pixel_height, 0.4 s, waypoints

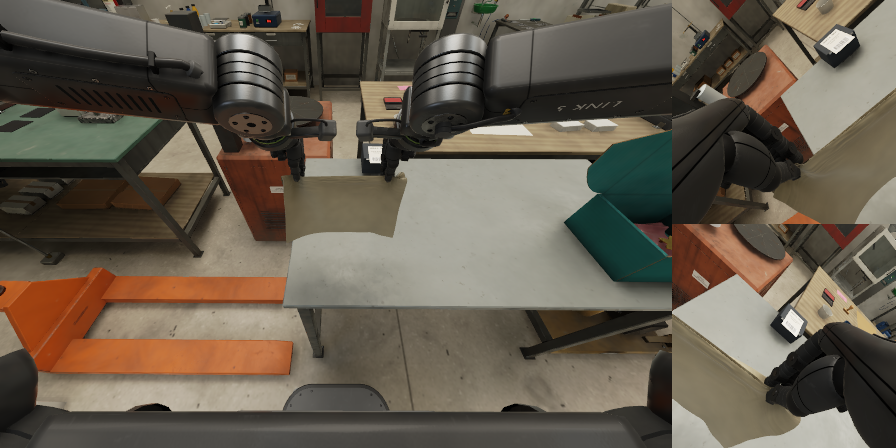R 98 262 344, 0 100 1, 1 -1 100, 0, tips 13 32 105, 21 40 105, 5 40 105, -8 36 47, -18 35 43. L -73 263 345, 1 100 0, 0 0 -100, 0, tips 12 -33 104, 20 -41 105, 5 -42 105, -9 -36 47, -18 -35 42. Base. Head 0 50. Camera 577, 0 77 64, 100 0 0

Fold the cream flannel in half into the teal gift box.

R388170322500500500500t507542472i491480488m497480486r500499500l501499501 L295169323500501501500t507459472i493520488m498519486r500500500l501501501 B500500500 E501500
